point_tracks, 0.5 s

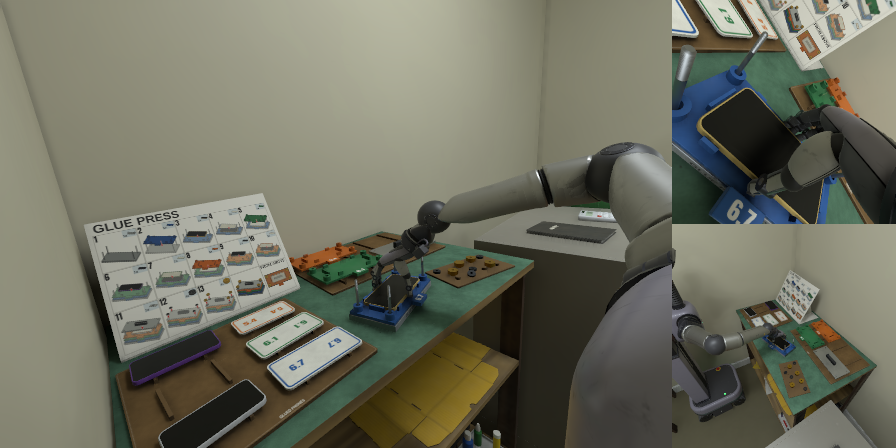R 134 155 712, 8 98 19, -83 -5 56, 73, tips 13 -3 104, 18 83 106, 3 83 105, -11 83 102. Base. Camera 366, -10 -97 -24
0: (389.3, 239.5, 0.689)
1: (410.5, 292.0, 0.686)
2: (373.7, 285.3, 0.738)
3: (0.013, -0.003, 0.104)
4: (0.018, 0.083, 0.106)
5: (0.003, 0.083, 0.105)
6: (-0.011, 0.083, 0.102)
base: (0.000, 0.000, 0.000)

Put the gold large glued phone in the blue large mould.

0: (389.0, 240.2, 0.689)
1: (411.8, 292.9, 0.684)
2: (372.4, 285.8, 0.740)
3: (0.013, -0.007, 0.104)
4: (0.018, 0.087, 0.105)
5: (0.003, 0.089, 0.105)
6: (-0.011, 0.087, 0.103)
